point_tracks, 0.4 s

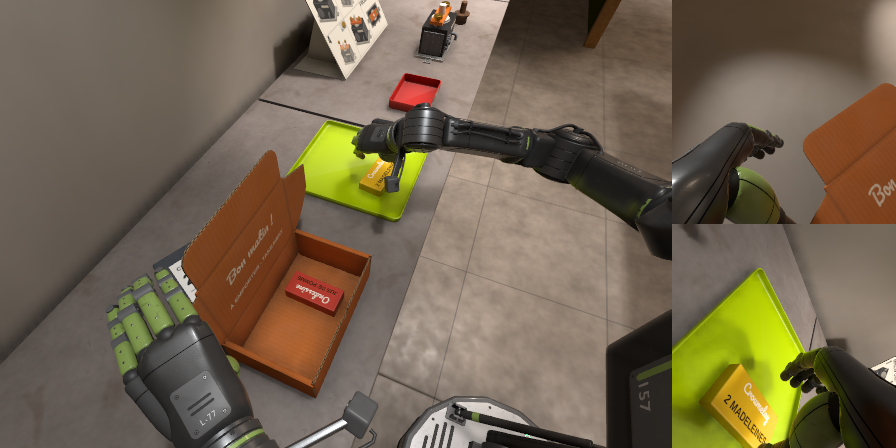R 101 -151 830, 26 17 95, -88 -36 30, 72, tips 15 3 124, 21 90 126, 4 91 125, -13 91 121, -27 91 108. L -162 107 388, -49 -16 86, 37 85 37, 96, tips 15 12 123, 21 -106 124, 4 -106 125, -13 -107 122, -28 -104 102. Base. Camera 645, -2 -61 -79
0: (370.2, 137.1, 0.716)
1: (397.3, 164.1, 0.816)
2: (360.7, 151.8, 0.844)
3: (0.015, 0.003, 0.124)
4: (0.021, 0.090, 0.126)
5: (0.004, 0.091, 0.125)
6: (-0.013, 0.091, 0.121)
7: (-0.027, 0.091, 0.108)
10: (206.7, 380.3, 0.286)
11: (212.7, 359.2, 0.410)
12: (156.1, 279.0, 0.367)
13: (0.015, 0.012, 0.123)
14: (0.021, -0.106, 0.124)
15: (0.004, -0.106, 0.125)
16: (-0.013, -0.107, 0.122)
17: (-0.028, -0.104, 0.102)
base: (0.000, 0.000, 0.000)

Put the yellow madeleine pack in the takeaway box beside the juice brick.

0: (369.8, 139.3, 0.722)
1: (397.3, 166.7, 0.821)
2: (361.6, 153.5, 0.851)
4: (0.021, 0.091, 0.126)
7: (-0.028, 0.092, 0.108)
10: (206.7, 380.3, 0.286)
11: (212.8, 359.1, 0.410)
12: (156.1, 278.9, 0.367)
